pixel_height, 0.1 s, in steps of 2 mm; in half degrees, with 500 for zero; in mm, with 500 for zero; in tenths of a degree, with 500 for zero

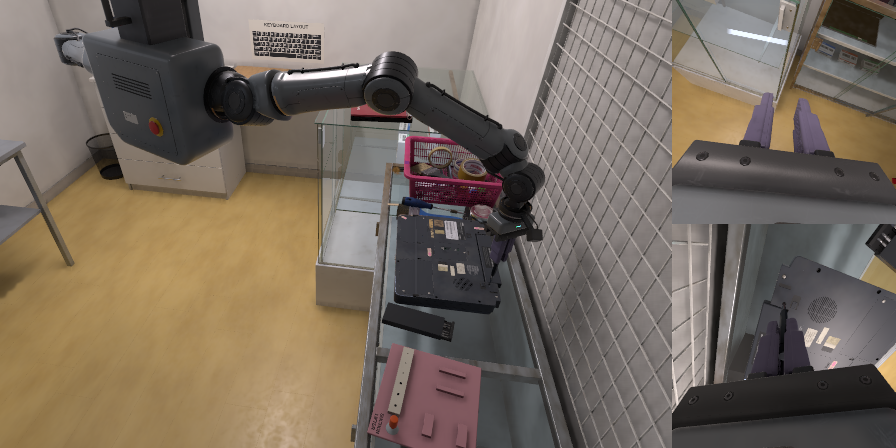R 409 672 771, 0 100 0, -93 0 -36, 9. L -384 593 1592, 74 67 3, 4 0 -100, 26. Base. Camera 1758, 1 60 80, 100 -2 0

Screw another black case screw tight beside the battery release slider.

R498254543500450500492 L232095582 B500500500
